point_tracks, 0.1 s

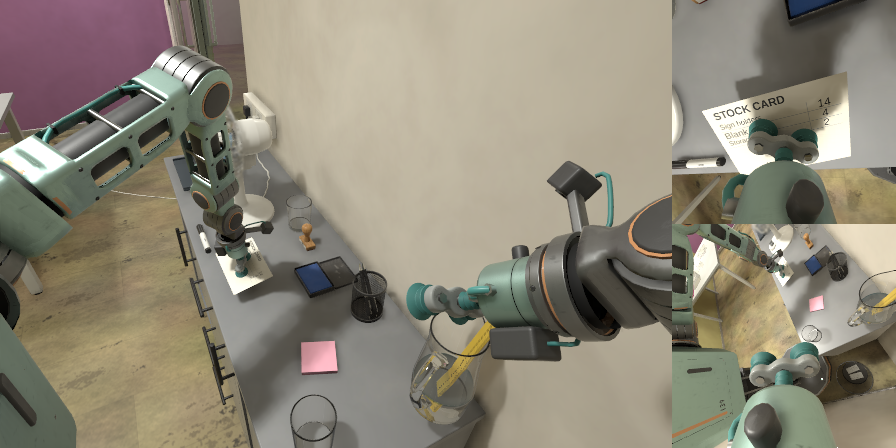R 95 73 354, -53 26 81, 85 21 48, 40. L -241 107 1007, 6 66 75, -1 75 -66, 0. Camera 1541, 3 -81 -59
0: (573.3, 285.9, 0.257)
1: (414.3, 299.6, 0.339)
2: (461.6, 306.7, 0.369)
10: (230.5, 234.8, 0.916)
11: (241.8, 267.2, 1.000)
12: (243.1, 260.9, 1.013)

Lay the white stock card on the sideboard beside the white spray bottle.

0: (574.0, 286.4, 0.257)
1: (414.8, 300.0, 0.339)
2: (462.1, 307.0, 0.368)
10: (231.7, 238.0, 0.907)
11: (243.2, 270.1, 0.992)
12: (244.6, 263.7, 1.005)
